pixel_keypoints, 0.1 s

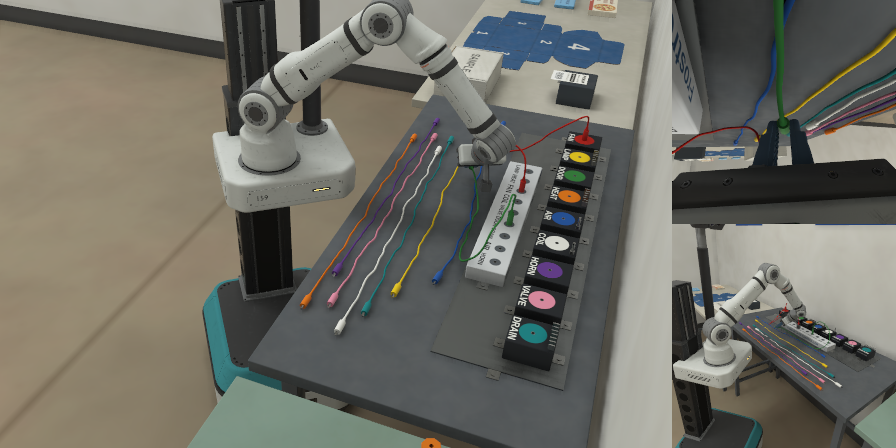R 352 -158 1817, -6 12 99, -100 4 -6, 12. Base. Camera 994, 0 -81 -59

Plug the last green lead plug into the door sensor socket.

R647371475637388477629388477 B500500500
